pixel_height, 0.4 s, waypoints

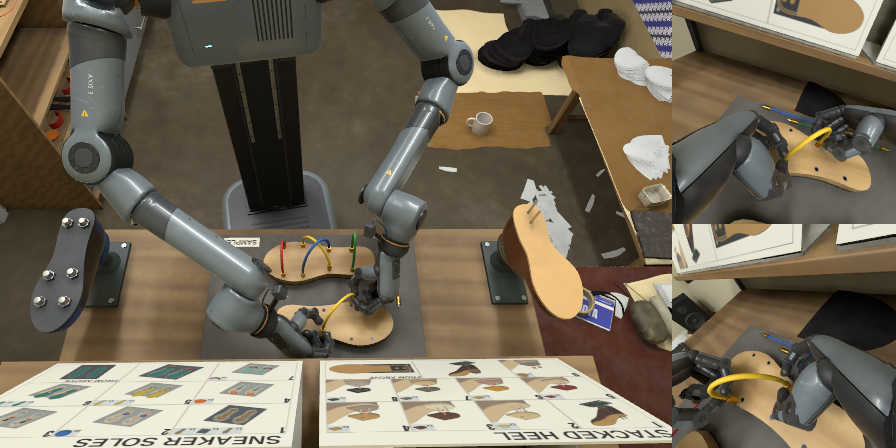R 1 948 281, 62 60 51, 36 36 -86, 6, tips 17 30 108, 25 63 108, 6 44 75, -13 40 67. L 61 934 339, -70 70 -14, -45 -28 85, 0, tips 16 -38 107, 24 -52 109, 6 -44 69, -13 -41 61. Base. Camera 998, 2 87 49, 100 -3 0

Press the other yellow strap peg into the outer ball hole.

R323327050t500499500i500500500m500500500r500501500 L351300054501500496501t502495497i500505497m500500500r500500501 B500500500
